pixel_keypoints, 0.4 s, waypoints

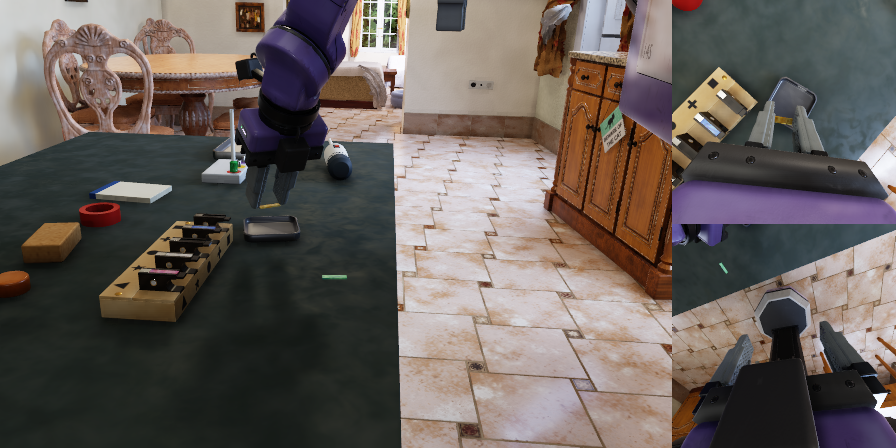R 140 -246 705, -2 94 34, 23 -32 92, 94. L -89 -40 758, -25 67 70, 88 -15 46, 27. Camera 284, 2 -94 -34

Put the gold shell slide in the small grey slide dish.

R623091498612195498616195498 L450371547448469540418476544
